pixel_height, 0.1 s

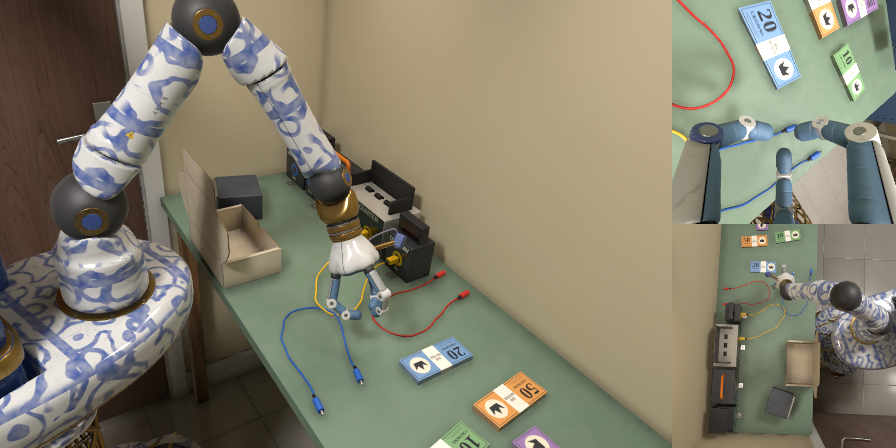R 103 646 746, 34 86 -37, -42 -21 -88, 26, tips 0 -21 133, 18 11 133, -18 11 133. Base. Camera 745, 3 52 85, 100 -6 0

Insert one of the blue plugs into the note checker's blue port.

R362327079493518499499t500501500i500500500m500500500 B500500500
